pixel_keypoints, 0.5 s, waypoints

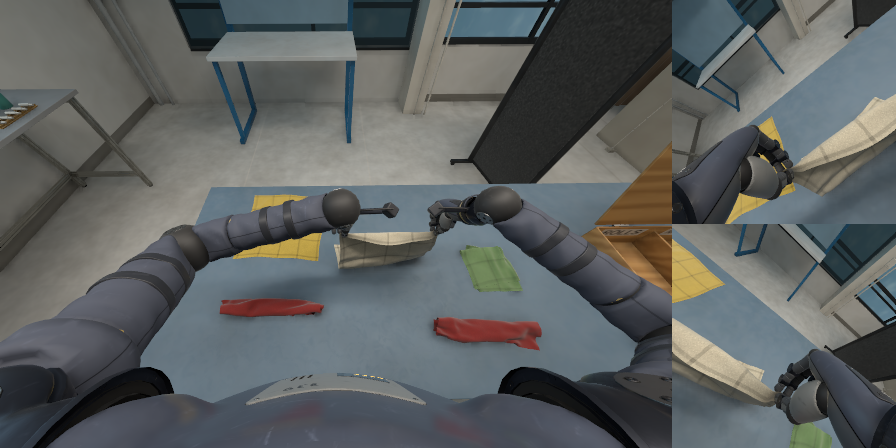R 284 18 634, 0 67 75, -3 -74 67, 0, tips 15 42 123, 22 55 125, 4 55 124, -13 51 122, -28 53 109. L 22 24 631, 0 67 74, 3 74 -67, 0, tips 16 -42 123, 20 -56 125, 4 -55 124, -12 -51 122, -28 -52 109. Base. Head 0 54. Camera 716, 0 -58 -81

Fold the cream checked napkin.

R616453491601507488598499489t501507497i499494498m500499500r500500500l500501500 L508456488507512480507500490t500493497i500507498m500502499r500500500l500500500 B500500500 E500500
